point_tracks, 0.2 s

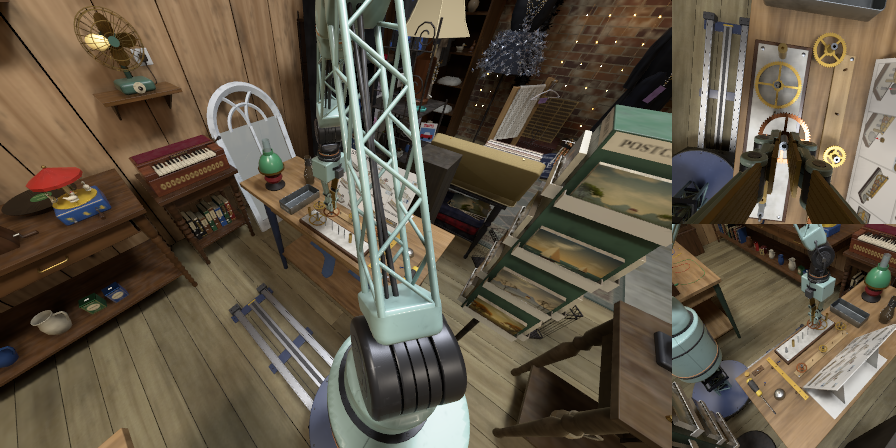R -21 -88 1023, 2 71 70, 67 -53 52, 11. Base. Camera 1598, 0 -71 -70
0: (329.4, 181.7, 0.939)
1: (328.1, 205.5, 1.015)
2: (332.7, 202.2, 1.031)
base: (0.000, 0.000, 0.000)

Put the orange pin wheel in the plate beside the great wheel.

0: (323.8, 183.1, 0.944)
1: (323.2, 206.1, 1.023)
2: (326.3, 204.0, 1.033)
